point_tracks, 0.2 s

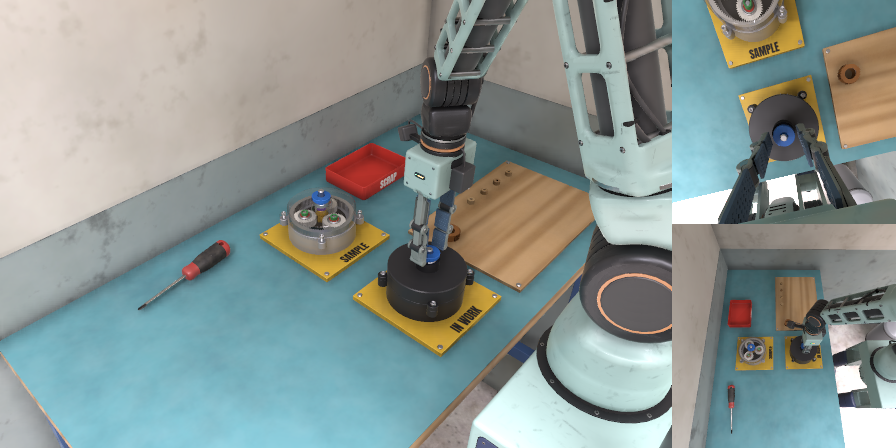R 152 33 954, 0 80 60, 70 -43 57, 45. Base. Camera 1583, -1 -80 -60
0: (436.7, 181.0, 0.882)
1: (416.7, 252.5, 0.936)
2: (440.9, 234.4, 0.973)
base: (0.000, 0.000, 0.000)

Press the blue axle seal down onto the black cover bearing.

0: (437.0, 177.6, 0.878)
1: (417.0, 249.6, 0.932)
2: (441.3, 231.5, 0.969)
